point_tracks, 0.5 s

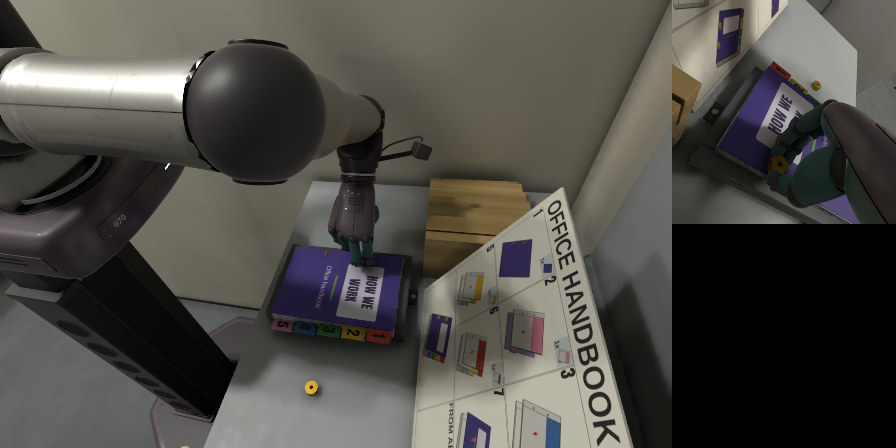R 56 54 663, 14 68 72, -24 73 -64, 12, tips 15 32 124, 23 59 125, 7 59 125, -10 42 56, -22 42 51. Base. Camera 586, -13 -68 -72
0: (359.8, 205.6, 0.577)
1: (367.2, 245.7, 0.673)
2: (364.1, 259.2, 0.653)
3: (0.015, 0.032, 0.124)
4: (0.023, 0.059, 0.125)
5: (0.007, 0.059, 0.125)
6: (-0.010, 0.042, 0.056)
7: (-0.022, 0.042, 0.051)
base: (0.000, 0.000, 0.000)

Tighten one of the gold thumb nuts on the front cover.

0: (360.5, 205.5, 0.577)
1: (371.3, 251.7, 0.662)
2: (360.4, 253.0, 0.664)
3: (0.017, 0.048, 0.119)
4: (0.022, 0.053, 0.123)
5: (0.006, 0.051, 0.123)
6: (-0.010, 0.043, 0.056)
